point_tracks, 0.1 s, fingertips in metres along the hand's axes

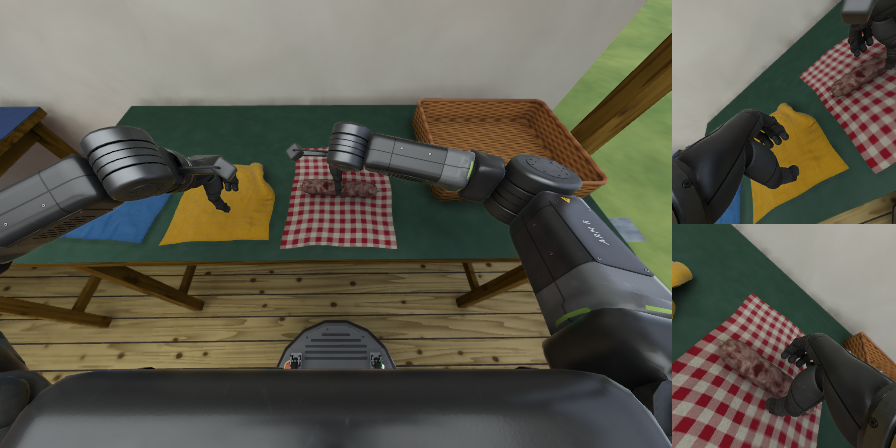R 6 -124 619, 0 52 86, 0 -86 52, 67, tips 15 6 124, 21 87 125, 4 88 125, -13 88 122, -27 90 109. L -239 -61 499, 0 52 86, 0 86 -52, 43, tips 15 -18 125, 21 -76 125, 4 -76 125, -12 -77 122, -27 -79 109. Base. Head 0 54. Camera 1331, 0 -52 -85
0: (337.9, 142.4, 0.517)
1: (337.3, 190.4, 0.597)
2: (337.2, 166.7, 0.642)
3 thumb: (0.015, 0.006, 0.124)
4 index: (0.021, 0.087, 0.125)
5 middle: (0.004, 0.088, 0.125)
6 ring: (-0.013, 0.088, 0.122)
7 little: (-0.027, 0.090, 0.109)
10: (200.0, 153.3, 0.397)
11: (224.2, 207.1, 0.483)
12: (231.1, 184.8, 0.515)
13 thumb: (0.015, -0.018, 0.125)
14 index: (0.021, -0.076, 0.125)
15 middle: (0.004, -0.076, 0.125)
16 ring: (-0.012, -0.077, 0.122)
17 little: (-0.027, -0.079, 0.109)
base: (0.000, 0.000, 0.000)
head: (-0.001, 0.949)

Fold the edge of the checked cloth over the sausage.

0: (349.1, 144.2, 0.488)
1: (346.9, 194.4, 0.569)
2: (346.1, 169.3, 0.614)
4 index: (0.021, 0.087, 0.126)
6 ring: (-0.013, 0.087, 0.122)
7 little: (-0.028, 0.090, 0.109)
10: (223.7, 165.0, 0.408)
11: (243.2, 215.4, 0.495)
12: (248.8, 193.2, 0.527)
13 thumb: (0.015, -0.018, 0.124)
15 middle: (0.004, -0.076, 0.126)
